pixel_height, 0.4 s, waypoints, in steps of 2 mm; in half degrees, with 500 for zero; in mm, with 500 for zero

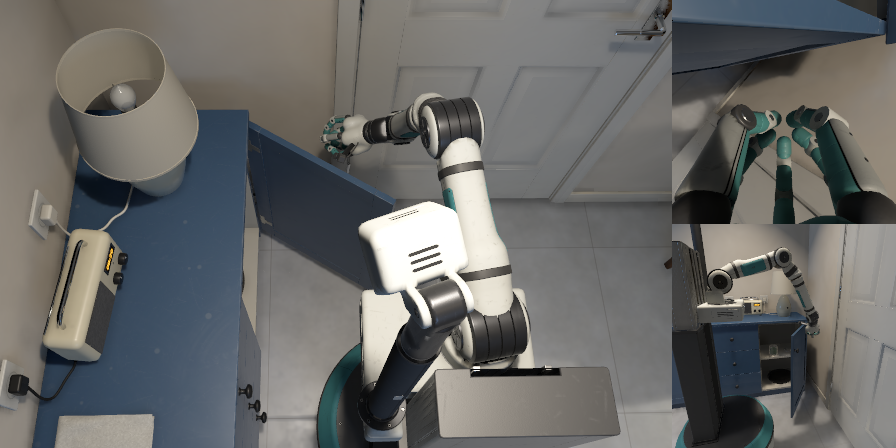R 23 1505 913, -66 69 29, 13 -27 95, 20, tips 0 -19 147, 17 -5 146, 10 14 147, -10 14 147, -17 -6 146. Camera 2237, 2 91 40, 100 -3 0

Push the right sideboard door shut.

R328169358499488503501t500500500i500500501m500500500r500500500l499500500
